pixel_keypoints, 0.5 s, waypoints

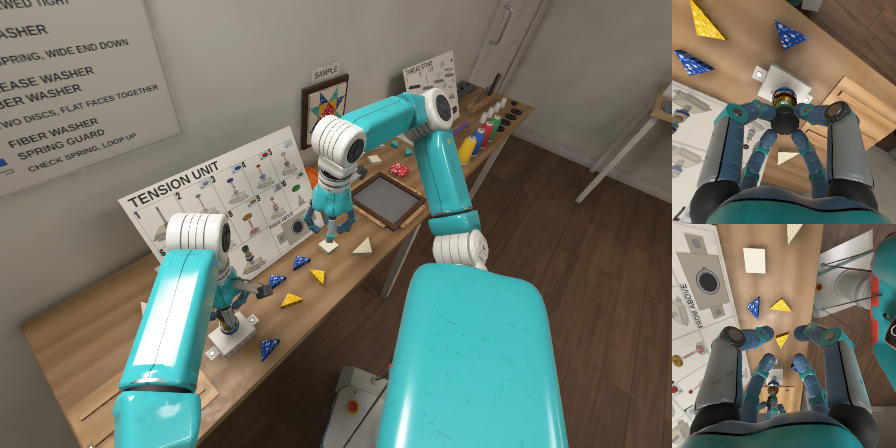R -16 10 651, -10 68 73, 6 74 -68, 34, tips 0 -24 123, 23 0 123, 0 23 123, -23 0 123. L -213 164 578, -11 68 72, 54 65 -53, 30, tips 0 23 122, 21 0 121, 0 -20 121, -21 0 121. Camera 676, 10 -68 -73

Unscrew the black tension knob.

R497442501491491504492522497t500500500i501500500m500501500r499500500 L377575506393644505385612505t500498502i500500503m500500503r496500502
